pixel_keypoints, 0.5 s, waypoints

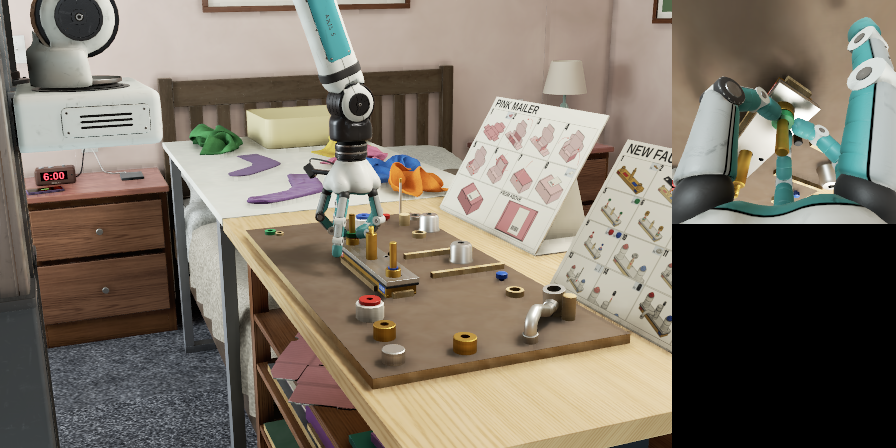R 32 24 1448, 2 97 26, 100 -2 -1, 18, tips 0 -18 132, 91 -30 145, 10 13 132, -10 14 132, -91 -30 145. Base. Camera 457, -2 -97 -26

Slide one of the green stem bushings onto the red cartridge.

R514413498504507497527506498t500498500i500500500m501501499r498502500l500500500 B500500500
